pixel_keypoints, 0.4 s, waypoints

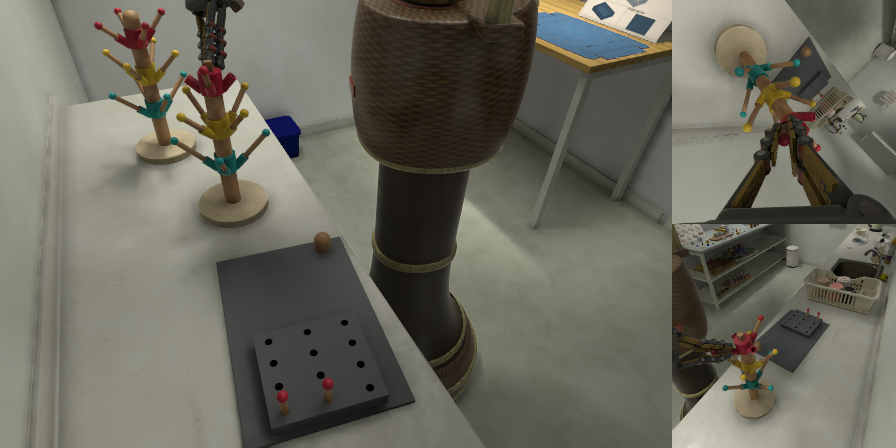R -258 -337 954, 8 98 -16, 81 -16 -56, 12. Base. Camera 697, -1 -76 -65

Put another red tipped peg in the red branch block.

R374184511377264506375256505 B500500500
